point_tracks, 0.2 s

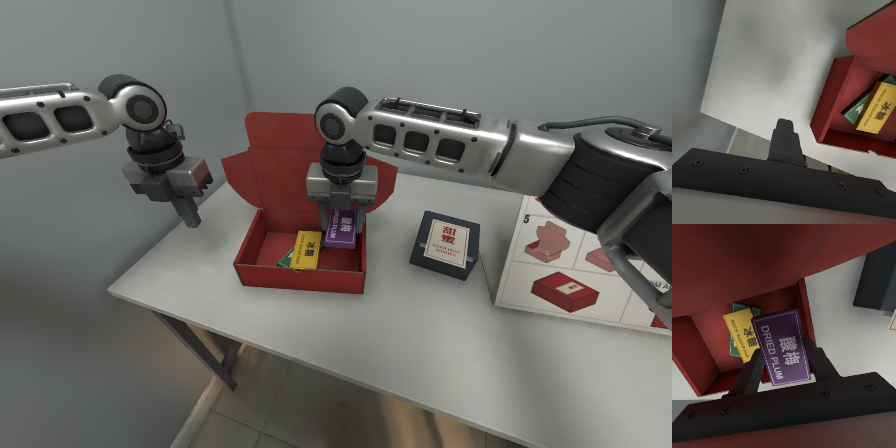R 12 0 502, 1 70 72, 99 7 -8, 55. L -269 -8 489, 0 73 69, 100 5 -6, 0. Base. Head 3 43. Camera 466, 0 -73 -69
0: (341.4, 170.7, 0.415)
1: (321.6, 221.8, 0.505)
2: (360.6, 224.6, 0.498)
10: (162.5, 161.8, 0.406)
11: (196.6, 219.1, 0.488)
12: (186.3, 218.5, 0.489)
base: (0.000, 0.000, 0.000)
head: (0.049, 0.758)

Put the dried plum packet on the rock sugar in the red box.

0: (306.1, 169.1, 0.429)
1: (296.0, 219.2, 0.518)
2: (326.2, 220.9, 0.514)
10: (162.4, 161.8, 0.407)
11: (196.5, 219.1, 0.488)
12: (186.2, 218.5, 0.489)
